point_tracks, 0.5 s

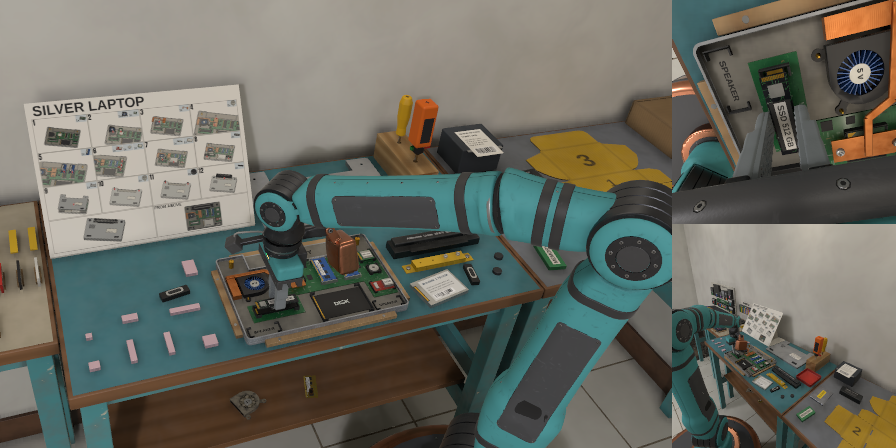R -109 137 1350, -11 78 61, -38 -60 70, 21. Camera 994, 11 -78 -62
0: (280.4, 247.2, 1.276)
1: (279.8, 303.7, 1.336)
2: (272.9, 289.1, 1.364)

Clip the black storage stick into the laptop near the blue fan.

0: (279.6, 257.9, 1.292)
1: (278.0, 310.9, 1.356)
2: (273.3, 300.8, 1.376)
